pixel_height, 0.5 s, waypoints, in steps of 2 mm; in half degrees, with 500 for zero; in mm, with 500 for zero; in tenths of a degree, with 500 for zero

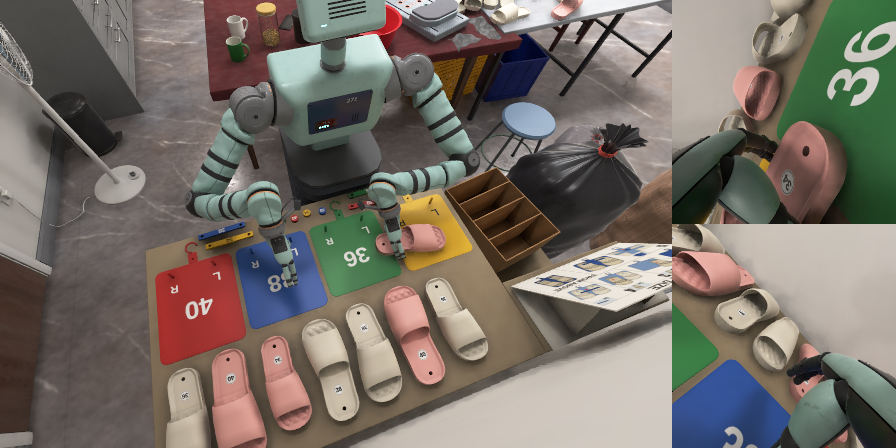R -127 789 332, 0 100 0, 31 0 -95, 81, tips 13 -16 100, 18 95 101, 3 95 102. L 192 898 454, 29 96 5, -20 0 98, 81, tips 13 13 102, 17 -92 103, 3 -92 104. Base. Camera 1715, 0 86 50, 100 0 0

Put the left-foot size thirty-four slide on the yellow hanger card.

R288264463500500500500t500500500i500500500m500500500 L395242409499500500478t499485504i500512504m500511502 B500500500
